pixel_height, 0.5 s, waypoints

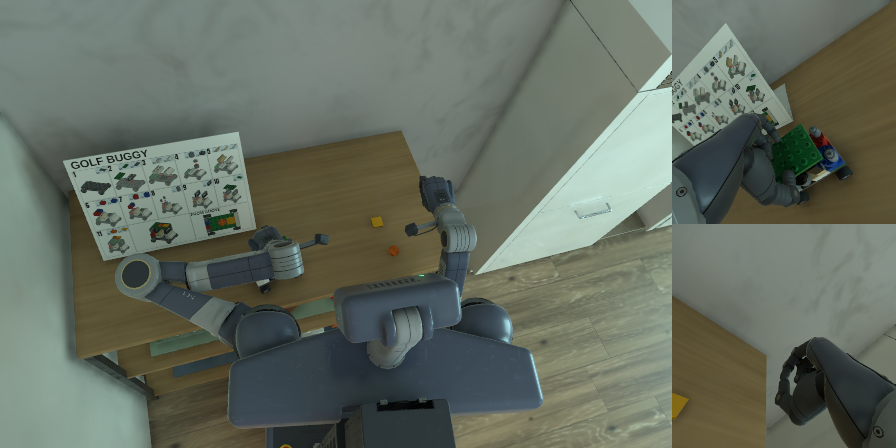R 337 1117 705, -3 87 50, -14 -50 86, 0, tips 17 40 106, 20 51 107, 7 44 67, -10 42 60, -22 40 55. L -62 1148 518, 1 100 0, 46 -1 -89, 29, tips 16 -18 107, 16 -79 108, 6 -45 63, -10 -42 56, -22 -42 51. Base. Camera 1268, 8 88 47, 100 -9 0

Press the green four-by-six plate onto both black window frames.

R422192151t500502499i500498499m500500500r500500500l501500500 L273254116500500500484t500495499i501507498m500500500r499500500l500500500 B500500500
